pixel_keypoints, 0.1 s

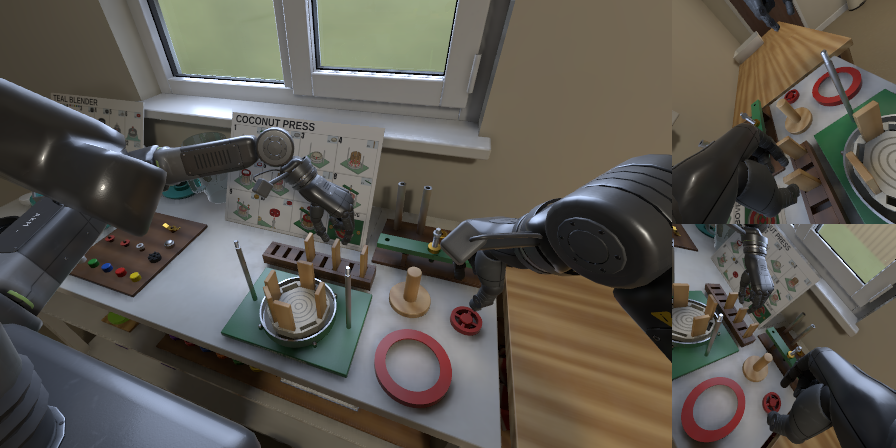R 177 83 408, 3 77 64, -10 -63 77, 21, tips 15 22 124, 15 72 125, 6 43 74, -10 40 66, -21 39 60. L -2 30 649, 8 78 63, -95 -13 29, 14, tips 15 -26 124, 15 -67 126, 7 -44 74, -10 -40 66, -21 -39 59. Base. Camera 1288, -4 -77 -64

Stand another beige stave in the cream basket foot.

R657485501638611496623571505t500499500i500500500m500501500r500500499l500500499 L494458516493525513505528516t500495500i500506500m500500500r500500500l500500500 B500500500
